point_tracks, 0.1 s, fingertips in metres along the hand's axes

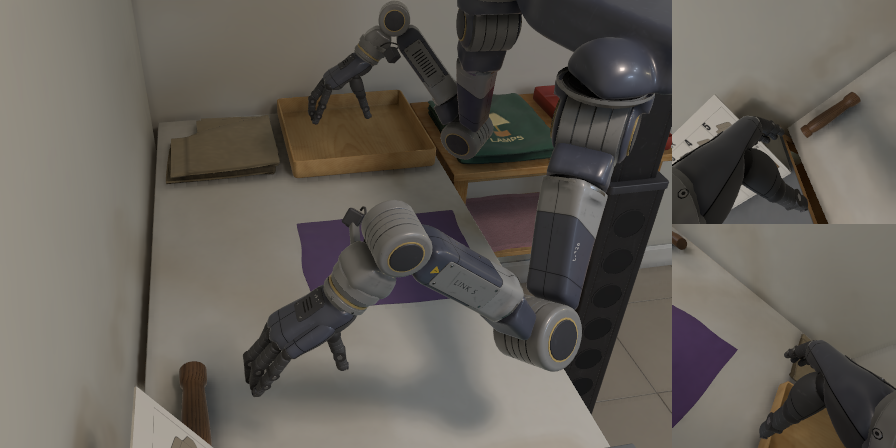R 12 -239 1544, 0 82 58, -98 10 -15, 96, tips 15 -12 123, 21 106 124, 4 106 125, -13 107 122, -28 104 102. L -47 187 908, -1 81 58, 98 -10 15, 96, tips 15 9 124, 21 -102 125, 4 -104 125, -13 -104 122, -28 -103 103. Base. Camera 912, 0 -82 -58
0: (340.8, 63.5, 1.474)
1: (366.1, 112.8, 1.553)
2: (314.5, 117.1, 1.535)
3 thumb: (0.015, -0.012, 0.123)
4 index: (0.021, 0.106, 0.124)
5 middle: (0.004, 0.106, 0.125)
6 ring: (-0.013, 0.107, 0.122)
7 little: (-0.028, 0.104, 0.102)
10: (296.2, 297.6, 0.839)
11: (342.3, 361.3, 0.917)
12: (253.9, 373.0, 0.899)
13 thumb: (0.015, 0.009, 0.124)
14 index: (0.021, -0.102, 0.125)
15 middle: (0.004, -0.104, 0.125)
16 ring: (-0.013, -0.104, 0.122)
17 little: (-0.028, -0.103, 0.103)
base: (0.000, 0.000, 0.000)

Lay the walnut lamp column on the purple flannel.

0: (340.8, 63.6, 1.475)
1: (366.1, 113.0, 1.553)
2: (314.5, 117.2, 1.536)
10: (284.9, 300.8, 0.853)
11: (319.1, 364.6, 0.932)
12: (248.8, 371.9, 0.915)
13 thumb: (0.015, -0.006, 0.125)
14 index: (0.021, -0.088, 0.126)
15 middle: (0.004, -0.092, 0.125)
16 ring: (-0.013, -0.092, 0.122)
17 little: (-0.027, -0.094, 0.107)
